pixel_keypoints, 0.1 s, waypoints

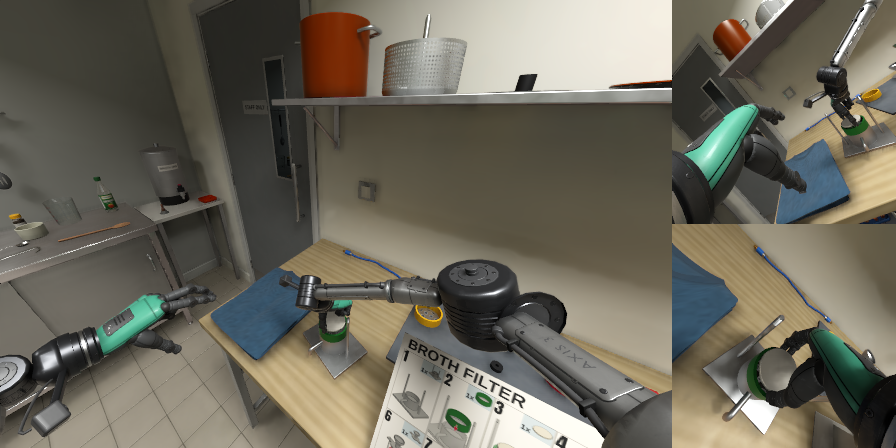R -9 288 678, 3 90 44, 57 -38 73, 69, tips 15 5 124, 24 89 125, 7 89 125, -10 43 56, -22 42 51. L -302 205 471, 41 41 81, -46 86 -21, 96, tips 15 12 123, 24 -105 124, 6 -106 125, -10 -40 66, -21 -39 60. Base. Camera 684, 0 -89 -46

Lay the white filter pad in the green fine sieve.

R495594500488654505503627495t500500500i500501500r500500500l500500500 L290639501341684501372606500t500500500i499500500m500500500r500500500l500500500 B500500500
